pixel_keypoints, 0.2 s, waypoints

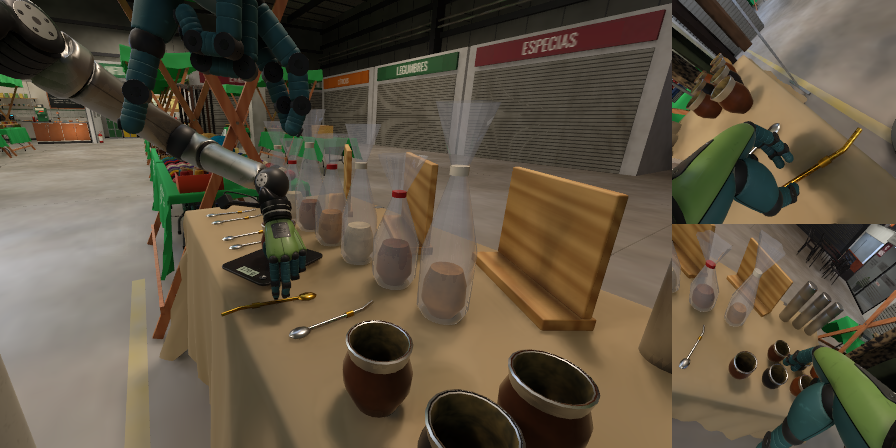R -94 -83 250, -1 95 31, 97 -7 25, 96, tips 15 -12 123, 24 105 124, 6 106 125, -10 40 67, -21 39 59. L -118 131 657, -1 95 31, -34 -30 89, 25, tips 15 -26 124, 24 -66 125, 7 -67 125, -10 -40 66, -22 -39 60. Camera 371, 1 -95 -31

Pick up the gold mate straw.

R361101500t500500500i500500500m499500500r500500500l500500500 L439511500440584505444602496t500500500i500500500m500500500r500499499l500500500
